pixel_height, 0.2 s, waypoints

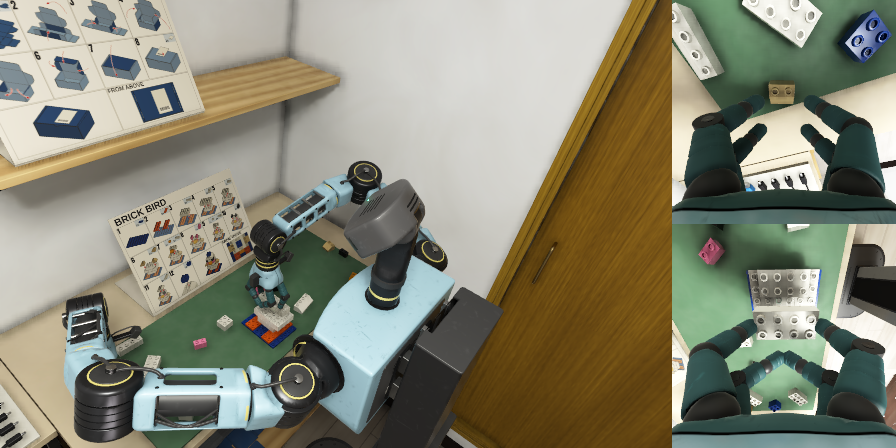R -68 894 827, 1 100 1, 78 0 -62, 56, tips 19 -34 131, 19 39 131, -19 5 124, -19 -6 124. L -410 968 616, 0 100 0, 53 0 -85, 40, tips 18 28 131, 19 -28 131, -19 -28 131, -19 28 131. Base. Camera 1027, 8 59 80, 99 -14 0

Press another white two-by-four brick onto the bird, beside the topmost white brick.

R263304116500500501485t500531491i500453483m500488493r500512493 L105374059500500500501t500500500i500500500m500501500r500500500 B500500500
